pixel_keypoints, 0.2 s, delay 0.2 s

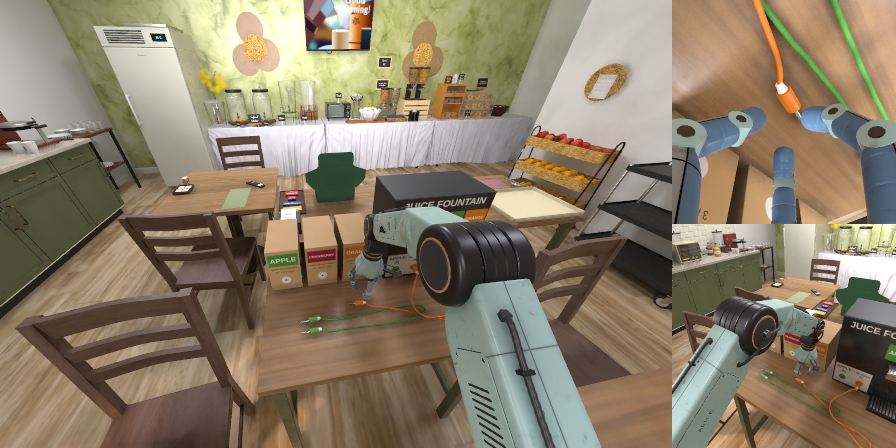R 94 219 768, -11 83 54, -84 22 -50, 32, tips 0 -24 146, 21 12 147, -21 12 147. Base. Camera 1496, 0 -83 -56

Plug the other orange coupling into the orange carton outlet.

R529561510529596507517605506t500499501i500500500m500500500 B500500500
